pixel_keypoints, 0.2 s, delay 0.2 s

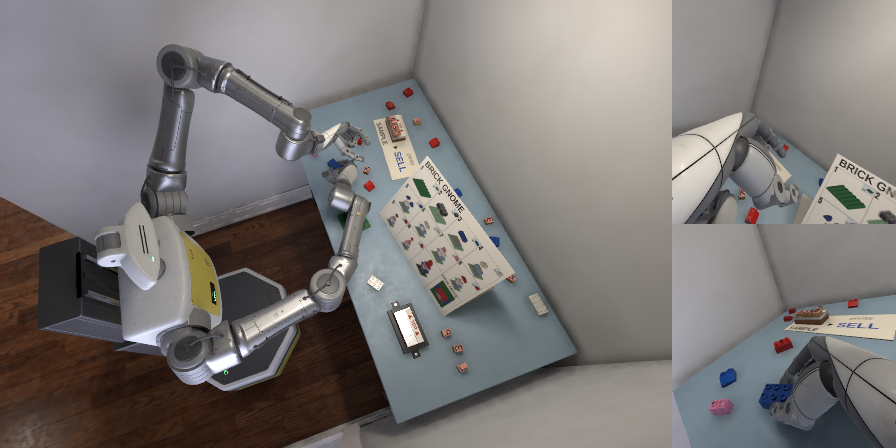R 0 -228 1379, -46 -32 83, 79 -58 21, 15, tips 15 28 134, 16 71 136, 7 48 68, -11 47 60. L 83 -226 1073, 80 45 40, -31 88 -36, 27, tips 14 -21 134, 16 -80 135, 7 -47 80, -11 -43 71. Base. Camera 1959, -5 -41 -91

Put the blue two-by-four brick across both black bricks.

R516422464499413468503409466t501512497i501488497m500500500r500500500 L495355500524395501528381498t500500500i500500500m500500500r500500500 B500500500
